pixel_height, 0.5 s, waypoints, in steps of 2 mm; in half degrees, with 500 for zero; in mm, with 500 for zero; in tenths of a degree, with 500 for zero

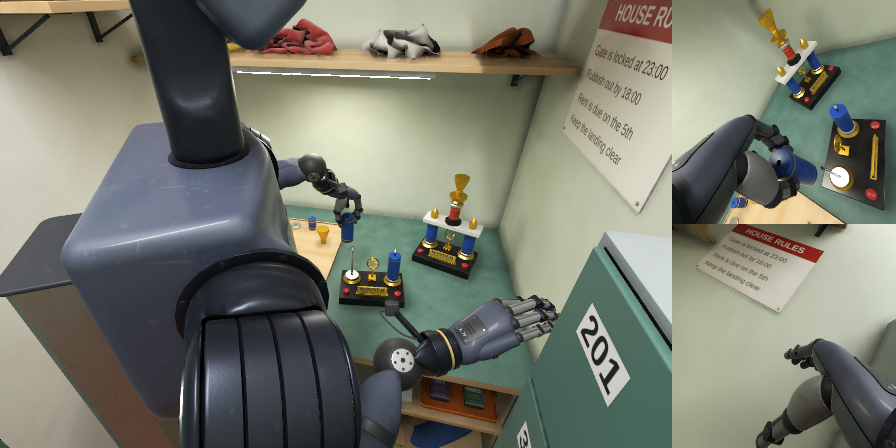R 294 464 379, 81 54 22, 52 -84 14, 96, tips 15 -12 123, 21 106 124, 4 106 125, -13 107 122, -28 104 102. L 28 555 855, 0 100 1, -80 1 -61, 29, tips 14 -23 124, 24 -67 125, 7 -68 125, -10 -43 55, -22 -42 51. Base. Camera 1602, -1 55 83, 100 1 0

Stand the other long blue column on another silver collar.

R516329569t500500500i500500500m500500500r500500500l500500500 L352227518499500499485t501484496i499507498m500508497r500500500l500500500 B500500500
